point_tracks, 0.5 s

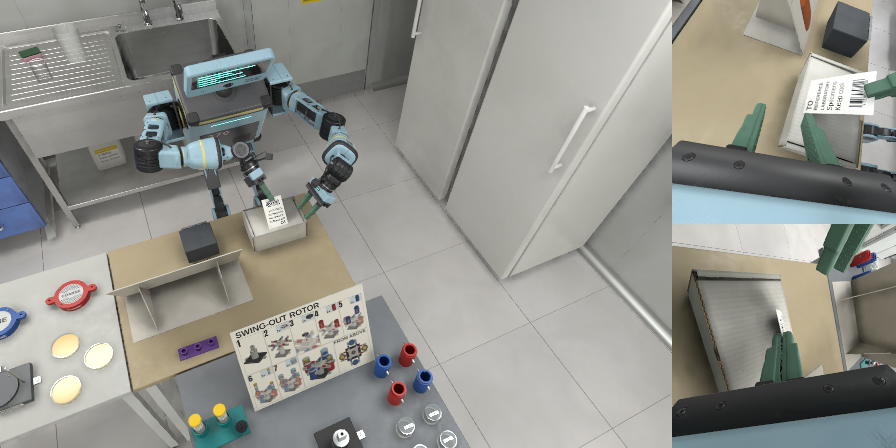R -248 -99 1737, 53 81 23, 31 7 -95, 0. L -118 -47 1685, -64 70 32, -50 -69 52, 44. Base. Camera 1483, 5 -62 -78
0: (251.5, 170.4, 1.709)
1: (269.2, 197.0, 1.746)
2: (270.1, 197.1, 1.727)
10: (323.6, 186.5, 1.647)
11: (299.1, 204.4, 1.701)
12: (307.2, 216.2, 1.668)
base: (0.000, 0.000, 0.000)

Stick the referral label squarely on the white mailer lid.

0: (251.0, 173.1, 1.748)
1: (268.1, 199.1, 1.785)
2: (269.0, 199.2, 1.766)
10: (311.4, 182.4, 1.685)
11: (289.2, 201.9, 1.731)
12: (291.1, 205.7, 1.720)
